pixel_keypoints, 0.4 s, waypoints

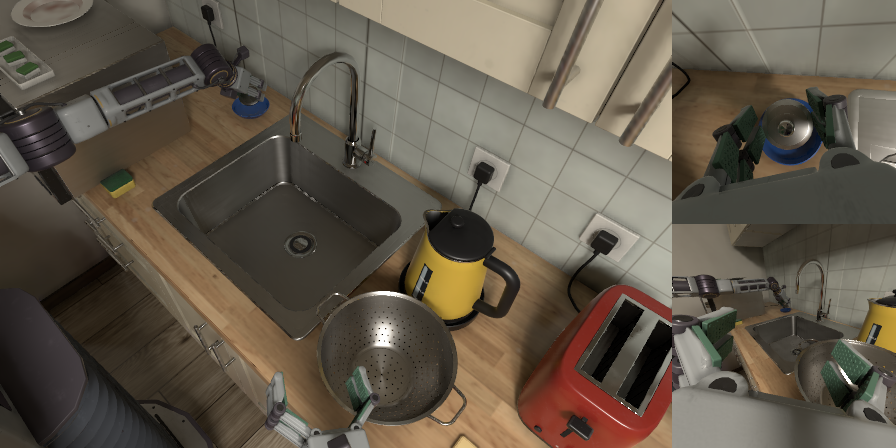R -29 220 673, -25 -72 65, 91 6 41, 112. L -246 -383 1331, 21 -4 98, 94 27 -20, 66. Camera 1061, 1 -62 -79

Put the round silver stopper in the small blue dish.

R500855500435732500520722500 L395296522425315521401306519
